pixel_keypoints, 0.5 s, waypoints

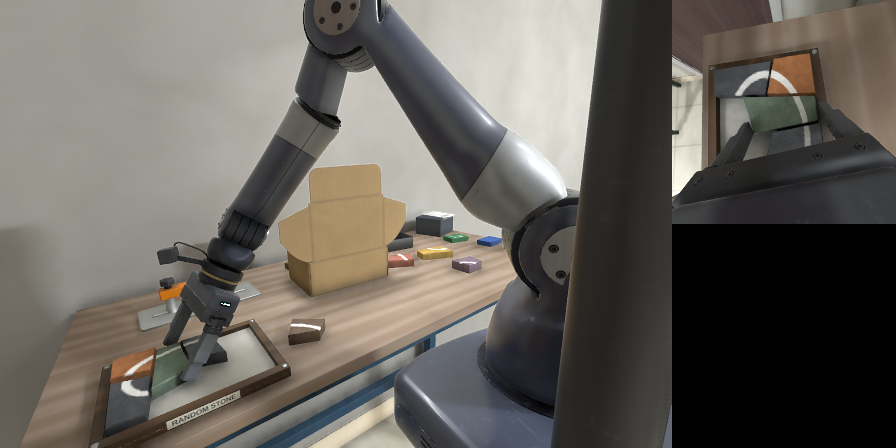R -247 206 488, -41 90 -14, -65 -19 73, 96. Base. Camera 322, -5 -98 -21

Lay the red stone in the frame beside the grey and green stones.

R401539514377664515358619521
